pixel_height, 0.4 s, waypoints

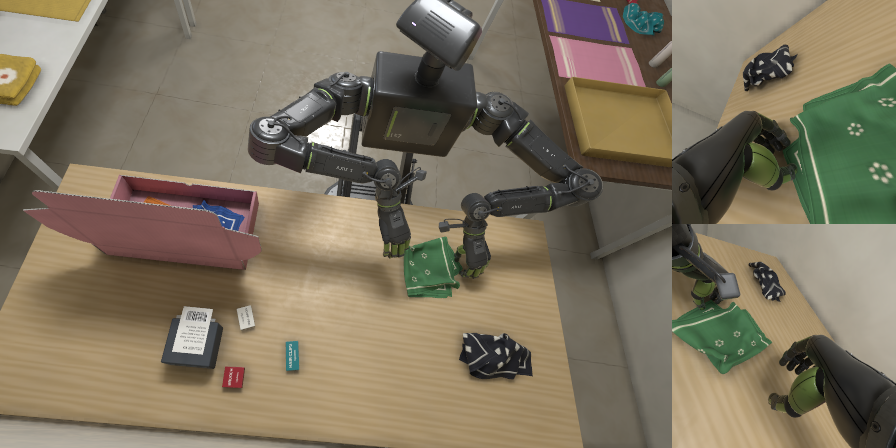R 253 948 401, -1 100 -1, 42 -1 -91, 45, tips 15 17 125, 21 77 125, 4 77 125, -13 77 121, -28 79 109. L 498 1064 373, 0 100 -1, -34 1 94, 28, tips 15 -25 124, 21 -68 125, 4 -68 125, -12 -69 122, -28 -71 109. Base. Camera 1082, 9 90 42, 100 -10 0

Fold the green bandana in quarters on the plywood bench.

R391240134500500500501t500500500i500500500m500500500r499499500l499499500 L459265012500500500501t500500500i500499500m500500500r500500500l500500500 B500500500
